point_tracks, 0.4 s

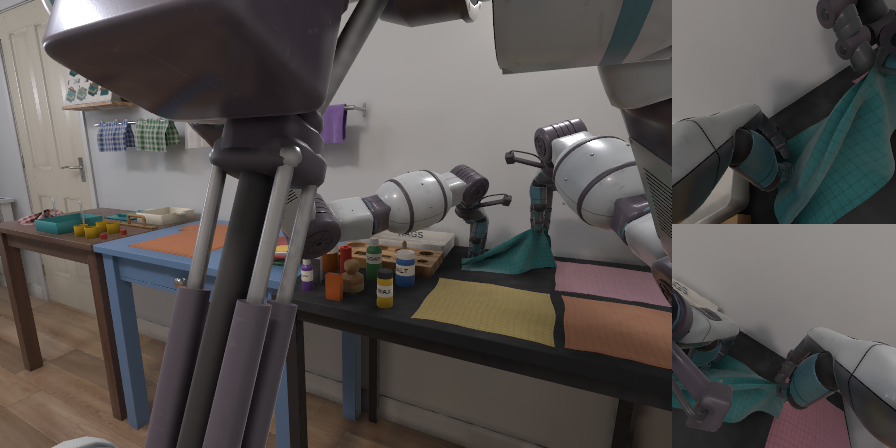R 539 2 959, 4 97 24, 47 -23 85, 0, tips 22 51 152, 31 68 154, 6 63 153. L 418 92 1078, 2 98 21, -47 20 -86, 7, tips 22 -45 151, 30 -72 153, 6 -73 153. Base. Camera 1120, -1 -98 -21
0: (542.5, 178.6, 0.930)
1: (538.1, 224.6, 0.951)
2: (538.0, 222.9, 0.968)
3: (0.022, 0.051, 0.152)
4: (0.031, 0.068, 0.154)
5: (0.006, 0.063, 0.153)
10: (477.5, 214.3, 1.052)
11: (474.4, 255.1, 1.066)
12: (475.6, 252.6, 1.089)
13: (0.022, -0.045, 0.151)
14: (0.030, -0.072, 0.153)
15: (0.006, -0.073, 0.153)
base: (0.000, 0.000, 0.000)

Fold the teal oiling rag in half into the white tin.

0: (542.6, 178.5, 0.931)
1: (538.1, 224.6, 0.951)
2: (538.1, 222.8, 0.968)
3: (0.025, 0.076, 0.141)
4: (0.029, 0.050, 0.146)
5: (0.006, 0.059, 0.150)
10: (477.5, 214.7, 1.057)
11: (474.4, 255.3, 1.072)
12: (475.5, 252.9, 1.094)
13: (0.022, -0.046, 0.151)
